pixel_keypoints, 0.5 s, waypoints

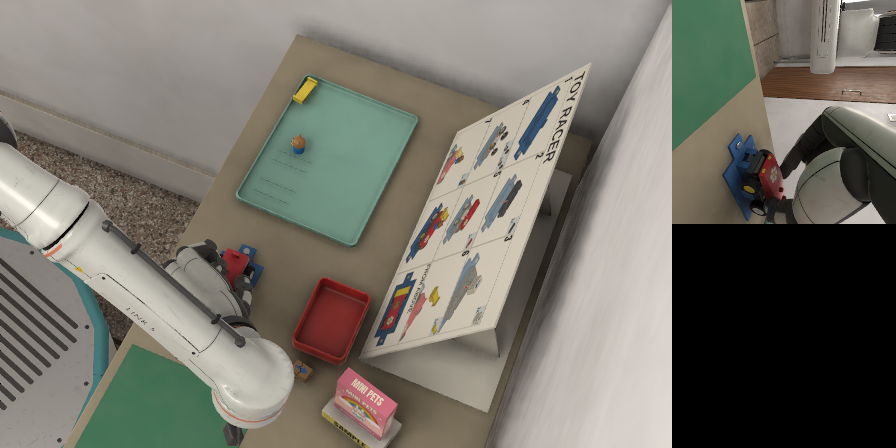R -158 75 1405, 26 -30 92, -93 -35 14, 16, tips 21 40 176, 22 90 178, 10 64 89, -14 60 80, -31 59 72. Camera 1328, 5 -48 -88

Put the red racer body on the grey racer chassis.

R353631505397587505377576505t500499500i500501500m500500500r500500500l501499500
